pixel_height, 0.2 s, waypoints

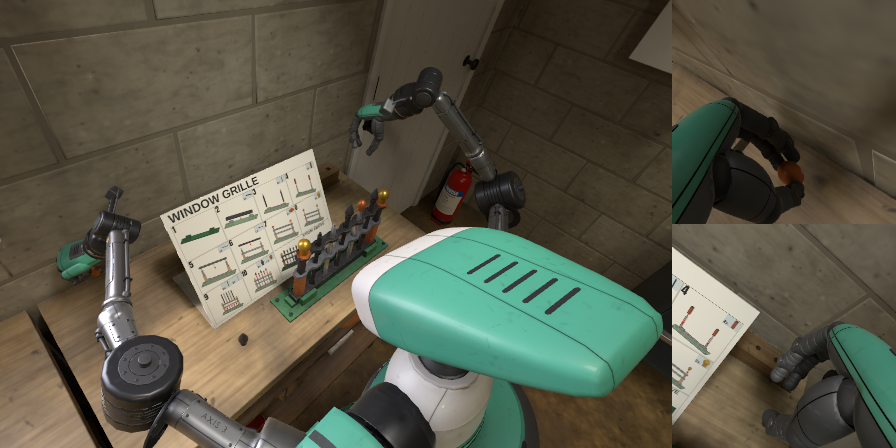R 142 489 756, -1 100 -1, -72 0 69, 25, tips 15 27 125, 23 67 125, 6 67 125, -10 40 66, -22 39 60. L -457 736 495, -6 98 21, 97 0 26, 15, tips 15 -31 124, 24 -61 125, 6 -61 125, -10 -41 58, -20 -37 56. Base. Camera 815, 11 71 69, 99 -15 0

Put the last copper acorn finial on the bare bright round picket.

R362146326500500500499t500500500i500500500m500500500r500500499l500500499 L101251126500502499485t500491498i499504499m500505498r500500500l501500500 B500500500
